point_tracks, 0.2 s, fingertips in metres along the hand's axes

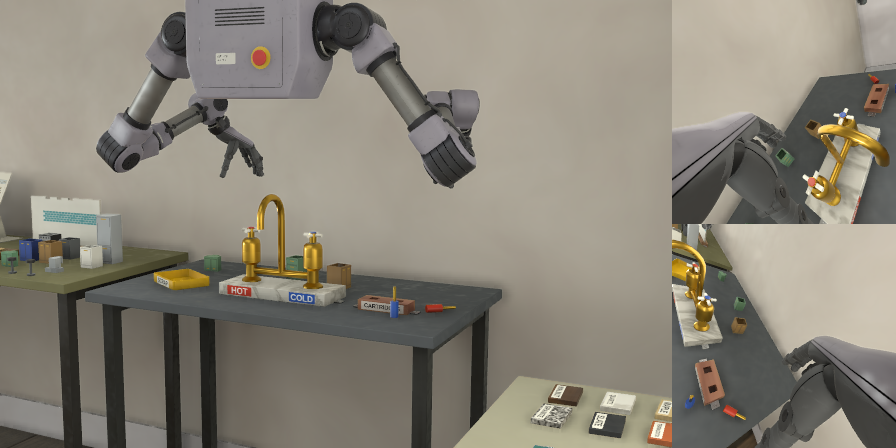R 281 -109 2194, 0 99 15, -12 -15 98, 96, tips 15 -12 123, 26 105 124, 5 106 125, -16 106 122, -40 102 103. L -271 -147 2450, 0 99 14, -84 8 -54, 96, tips 15 12 123, 26 -105 124, 5 -106 125, -16 -106 122, -40 -102 103. Base. Camera 561, 0 -99 -14
0: (445.0, 133.6, 2.176)
1: (449.9, 182.7, 2.137)
2: (438.7, 178.4, 2.250)
3 thumb: (0.015, -0.012, 0.123)
4 index: (0.026, 0.105, 0.124)
5 middle: (0.005, 0.106, 0.125)
6 ring: (-0.016, 0.106, 0.122)
7 little: (-0.040, 0.102, 0.103)
10: (240.0, 130.0, 2.433)
11: (222.2, 172.9, 2.419)
12: (258.6, 171.1, 2.481)
13 thumb: (0.015, 0.012, 0.123)
14 index: (0.026, -0.105, 0.124)
15 middle: (0.005, -0.106, 0.125)
16 ring: (-0.016, -0.106, 0.122)
17 little: (-0.040, -0.102, 0.103)
base: (0.000, 0.000, 0.000)

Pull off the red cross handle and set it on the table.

0: (445.1, 133.5, 2.176)
1: (450.0, 182.6, 2.136)
2: (438.8, 178.3, 2.250)
10: (240.0, 130.1, 2.433)
11: (222.3, 173.0, 2.419)
12: (258.6, 171.2, 2.481)
base: (0.010, 0.013, -0.028)
